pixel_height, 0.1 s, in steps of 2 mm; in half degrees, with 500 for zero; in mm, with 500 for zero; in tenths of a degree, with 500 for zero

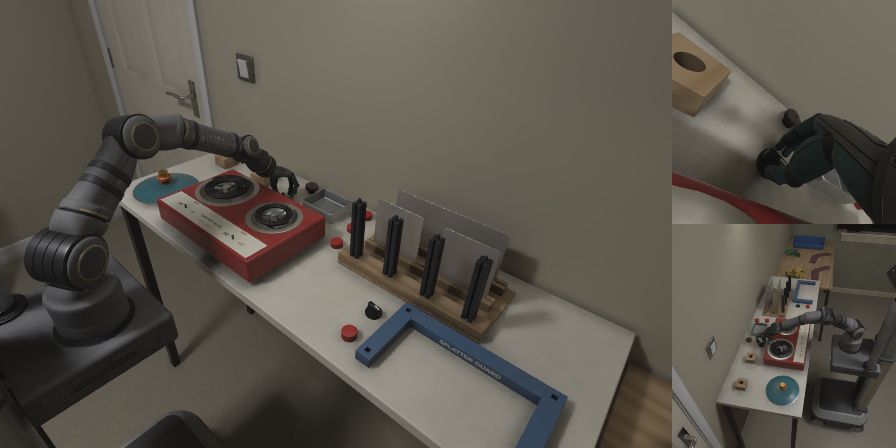R -143 639 1095, 5 100 3, 84 -6 55, 23, tips 13 21 105, 17 57 105, 4 57 106. Base. Camera 1543, 1 56 83, 100 -2 0

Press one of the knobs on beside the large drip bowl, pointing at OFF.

R284194451500500500501t500500500i500500500m500500500 B500500500
